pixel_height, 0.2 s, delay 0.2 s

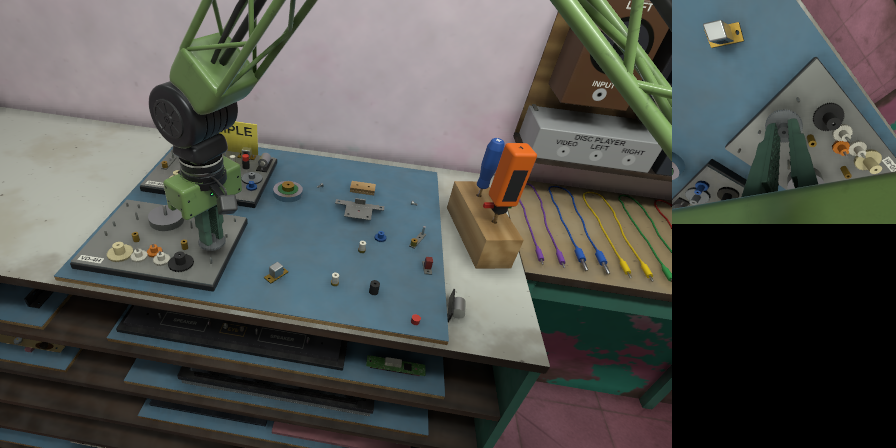R -175 509 574, 0 100 0, -62 0 -79, 13. Base. Camera 556, 5 62 78, 100 -8 0

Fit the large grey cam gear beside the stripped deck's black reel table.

R212241046500500500487 B500500500
